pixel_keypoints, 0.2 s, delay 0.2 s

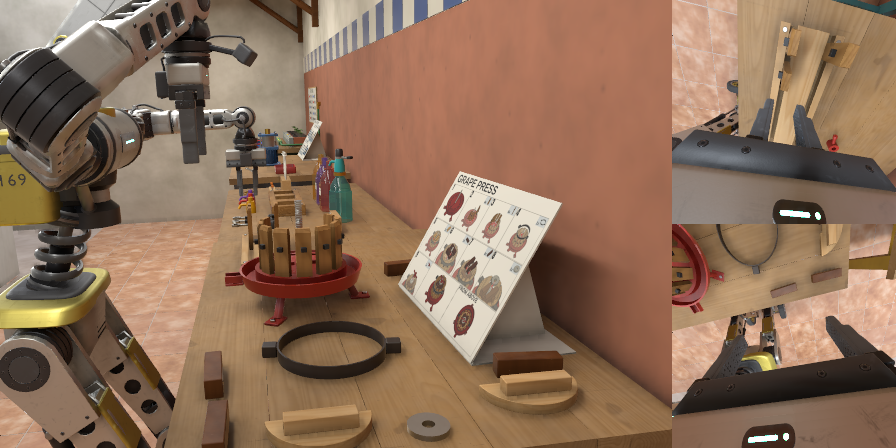R -206 -107 842, 3 98 22, 14 21 -97, 110. L -251 -93 1647, 3 98 21, 99 -5 11, 29. Base. Camera 445, -3 -98 -22

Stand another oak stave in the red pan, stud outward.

R353263500 L410399517421460518404462517 B500500500
